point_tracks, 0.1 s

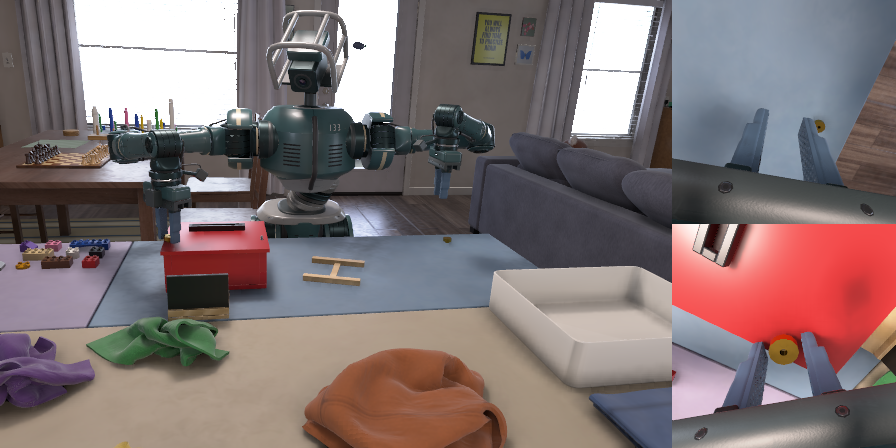R -379 26 1160, -5 95 30, 81 21 -55, 33. L 290 -87 1416, -4 96 29, -20 -29 94, 30. Base. Camera 507, 4 -95 -30
0: (165.3, 183.1, 1.124)
1: (160.9, 232.0, 1.175)
2: (175.6, 237.3, 1.145)
10: (444.2, 148.4, 1.381)
11: (436.2, 189.5, 1.439)
12: (443.3, 193.7, 1.392)
base: (0.000, 0.000, 0.000)

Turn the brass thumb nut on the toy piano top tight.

0: (165.3, 183.3, 1.124)
1: (164.4, 234.2, 1.163)
2: (171.9, 235.5, 1.157)
10: (444.2, 148.3, 1.381)
11: (436.2, 189.5, 1.439)
12: (443.3, 193.6, 1.393)
